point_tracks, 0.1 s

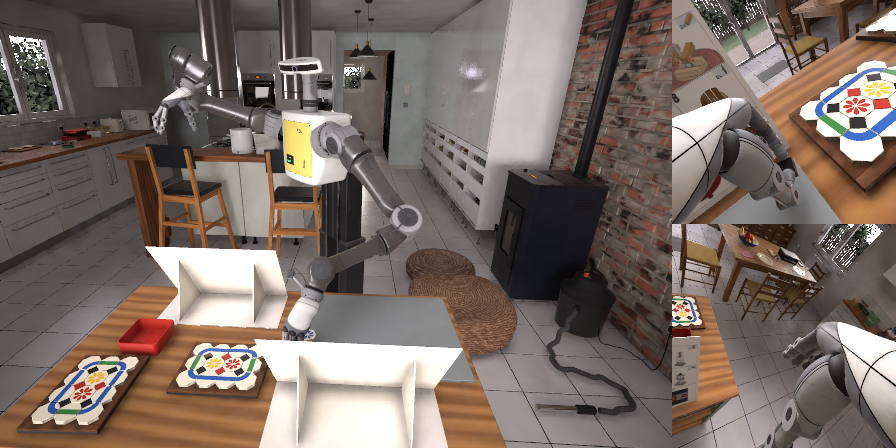R -573 -343 1298, -1 93 37, -80 22 -56, 104, tips 9 -10 133, 25 112 135, 7 113 135, -11 113 131. L -132 347 1009, -22 90 39, 28 -32 90, 5, tips 17 -36 123, 18 -66 125, 7 -48 68, -11 -46 61. Base. Camera 1609, 1 -93 -37
0: (171.8, 93.4, 1.254)
1: (194.5, 127.3, 1.333)
2: (158.8, 129.7, 1.264)
3: (0.009, -0.010, 0.133)
4: (0.025, 0.112, 0.135)
5: (0.007, 0.113, 0.135)
6: (-0.011, 0.113, 0.131)
10: (295.7, 311.9, 0.962)
11: (290.1, 343.2, 1.020)
12: (286.5, 348.9, 0.997)
13: (0.017, -0.036, 0.123)
14: (0.018, -0.066, 0.125)
15: (0.007, -0.048, 0.068)
16: (-0.011, -0.046, 0.061)
base: (0.000, 0.000, 0.000)

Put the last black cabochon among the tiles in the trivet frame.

0: (171.7, 93.4, 1.254)
1: (194.5, 127.3, 1.333)
2: (158.8, 129.8, 1.264)
10: (275.2, 312.3, 0.960)
11: (270.5, 343.5, 1.017)
12: (266.6, 347.8, 1.000)
13: (0.018, -0.048, 0.119)
14: (0.020, -0.054, 0.120)
